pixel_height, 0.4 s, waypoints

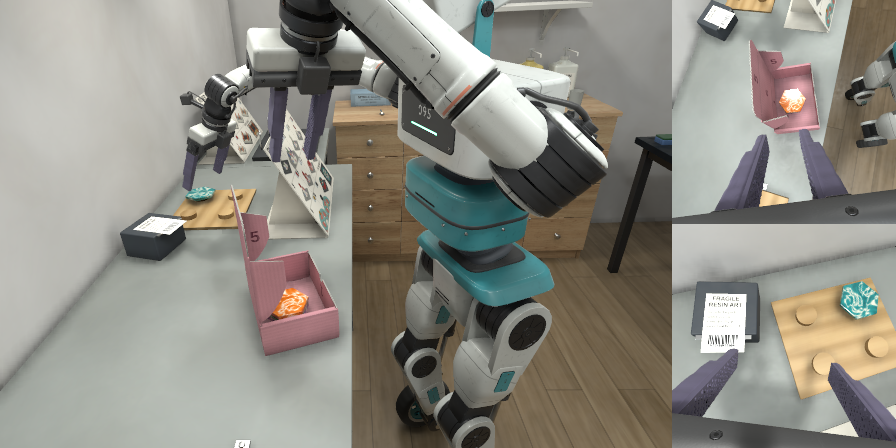R -379 443 1109, -39 90 20, 44 -1 90, 112. L -70 202 594, -22 90 37, 94 9 34, 38. Base. Camera 625, -2 48 88, 100 4 0

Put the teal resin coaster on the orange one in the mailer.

R201171139501507502500 L292148423500500500500 B500500500
